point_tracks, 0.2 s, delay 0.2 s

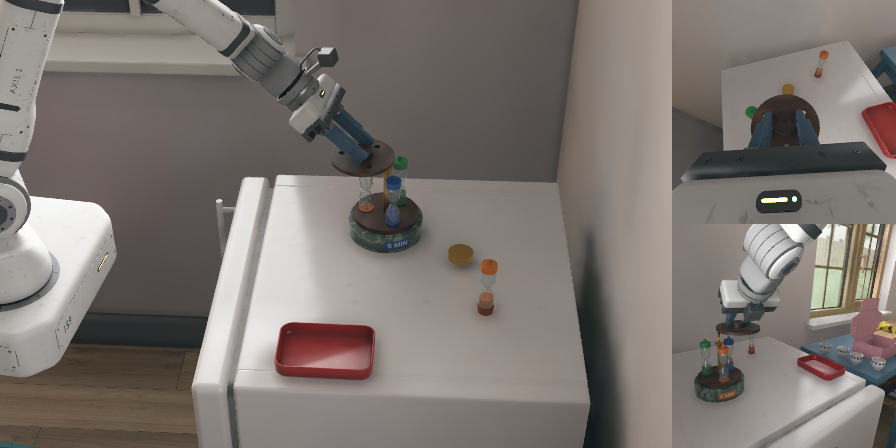R 42 -123 1785, 73 64 24, -26 59 -77, 33. Camera 1174, -2 -80 -60
0: (305.5, 96.2, 1.757)
1: (365.2, 137.3, 1.806)
2: (357.2, 155.0, 1.765)

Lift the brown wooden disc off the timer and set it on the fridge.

0: (262.5, 132.1, 1.743)
1: (322.3, 176.6, 1.784)
2: (314.4, 190.5, 1.754)
